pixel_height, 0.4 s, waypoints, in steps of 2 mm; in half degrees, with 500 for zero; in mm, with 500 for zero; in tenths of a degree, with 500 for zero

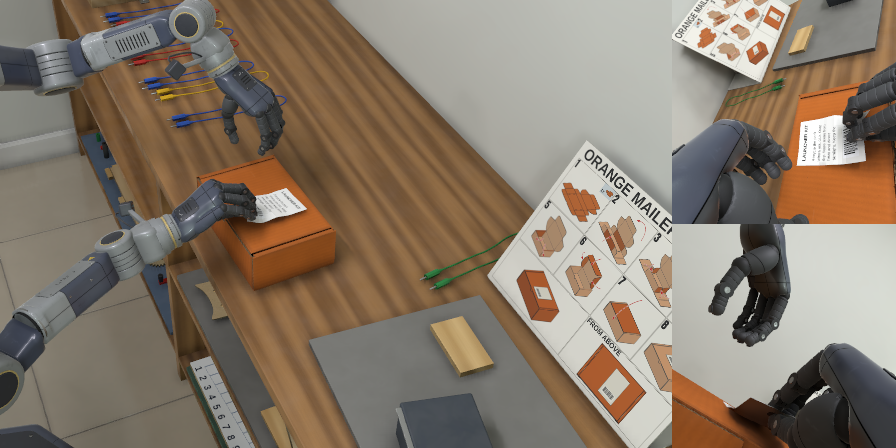R -117 1017 1221, 79 44 44, 38 -90 21, 0, tips 15 41 124, 22 50 125, 5 53 124, -12 46 120, -27 49 109. L -118 955 1323, 0 100 -1, -90 0 44, 44, tips 15 -17 124, 21 -76 125, 4 -76 125, -12 -77 122, -28 -78 109. Base. Camera 1925, 3 65 76, 100 -4 0

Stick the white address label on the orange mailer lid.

R241203454500508500500t502517493i497488494m500493497r500500500l500500500 L248141485500500500499t500500500i500500500m500500500r500500500l500500500 B500500500
